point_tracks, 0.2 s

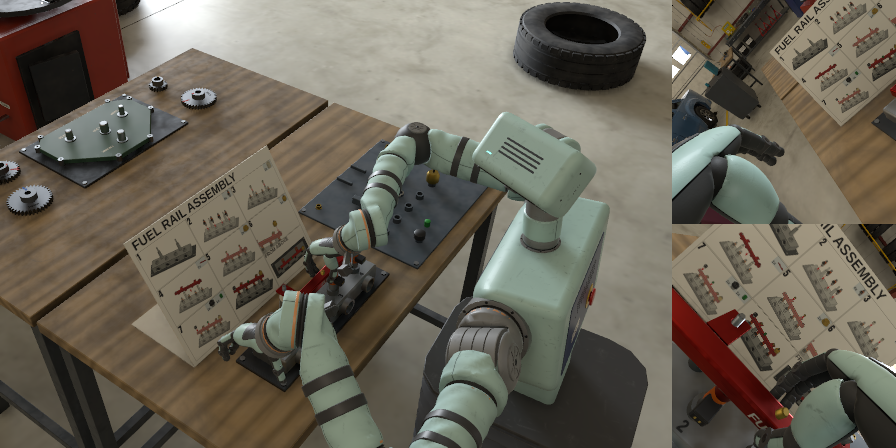R -30 106 1459, -2 74 68, -82 -40 41, 26, tips 13 19 105, 21 58 105, 6 57 105. L -129 224 1103, -3 75 66, 87 34 -36, 81, tips 13 10 103, 18 -89 104, 3 -89 105. Base. Camera 1170, 3 -75 -66
0: (321.4, 231.9, 1.378)
1: (329.9, 278.2, 1.449)
2: (311.9, 268.7, 1.468)
3: (0.013, 0.019, 0.105)
4: (0.021, 0.058, 0.105)
5: (0.006, 0.057, 0.105)
10: (250.1, 313.1, 1.024)
11: (280.8, 376.8, 1.085)
12: (228.4, 350.6, 1.121)
13: (0.013, 0.010, 0.103)
14: (0.018, -0.089, 0.104)
15: (0.003, -0.089, 0.105)
base: (0.000, 0.000, 0.000)

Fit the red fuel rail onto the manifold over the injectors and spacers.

0: (321.5, 231.9, 1.378)
1: (332.9, 279.7, 1.446)
2: (309.2, 267.3, 1.471)
3: (0.013, 0.001, 0.105)
4: (0.018, 0.078, 0.106)
5: (0.004, 0.042, 0.087)
10: (250.1, 313.1, 1.024)
11: (280.9, 376.7, 1.085)
12: (228.5, 350.6, 1.121)
